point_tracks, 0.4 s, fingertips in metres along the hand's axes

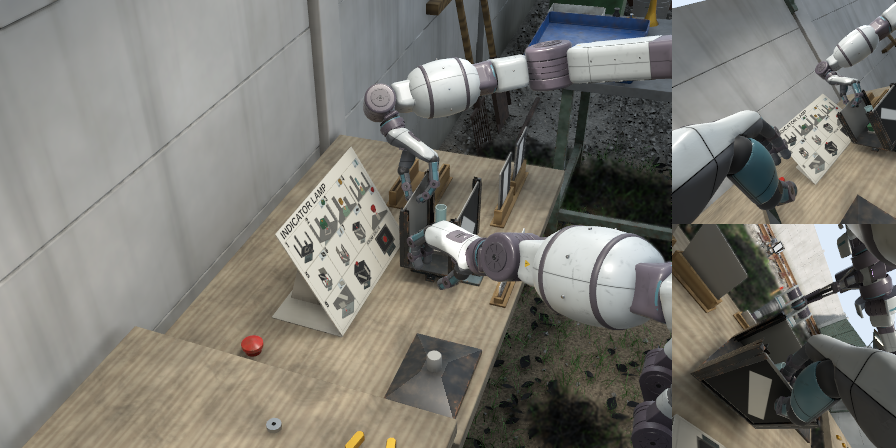R 203 -75 1962, -9 99 12, 90 13 -41, 11, tips 21 42 153, 34 73 155, 8 74 154. L 188 90 1488, -21 57 79, 62 71 -34, 37, tips 22 -29 153, 34 -87 155, 9 -87 155. Base. Camera 2029, -6 -82 -57
0: (419.9, 146.4, 1.947)
1: (409.2, 192.9, 1.968)
2: (420.7, 194.4, 1.955)
3 thumb: (0.021, 0.042, 0.153)
4 index: (0.034, 0.073, 0.155)
5 middle: (0.008, 0.074, 0.154)
10: (453.6, 234.7, 1.393)
11: (442.6, 280.5, 1.478)
12: (423.0, 258.8, 1.498)
13 thumb: (0.022, -0.029, 0.153)
14 index: (0.034, -0.087, 0.155)
15 middle: (0.009, -0.087, 0.155)
base: (0.000, 0.000, 0.000)

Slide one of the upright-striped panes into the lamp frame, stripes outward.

0: (419.9, 144.3, 1.944)
1: (408.4, 190.8, 1.966)
2: (421.7, 192.5, 1.951)
3 thumb: (0.021, 0.040, 0.153)
4 index: (0.034, 0.076, 0.155)
5 middle: (0.009, 0.076, 0.155)
10: (453.7, 234.9, 1.393)
11: (442.7, 280.6, 1.478)
12: (423.1, 259.0, 1.498)
13 thumb: (0.021, -0.029, 0.154)
